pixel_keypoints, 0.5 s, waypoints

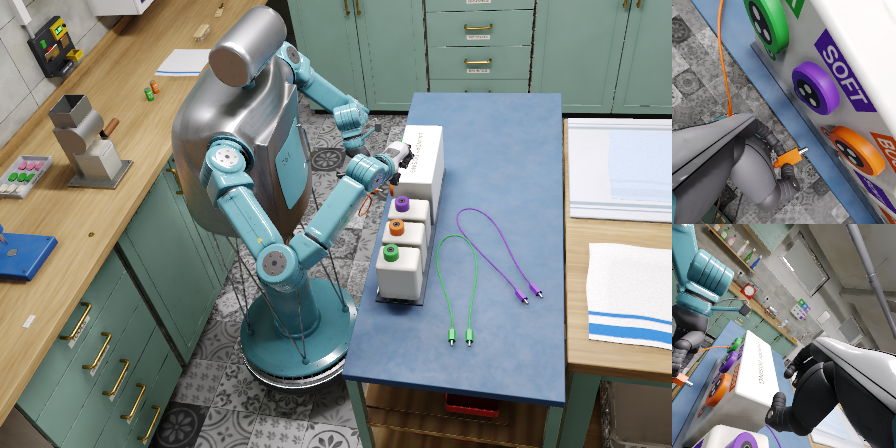R 170 -134 1626, 36 38 85, 44 -87 20, 13, tips 17 27 106, 17 67 108, 6 43 74. L 96 -86 1809, 8 94 -33, -33 -29 -90, 4, tips 18 -33 106, 19 -59 107, 6 -46 62. Base. Camera 2158, -15 -70 -69

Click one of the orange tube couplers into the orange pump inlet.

R552385500562430500570409501t500500500i500500500m500500500 L530416501542470500542472496t503480488i504520486m500501501 B500500500
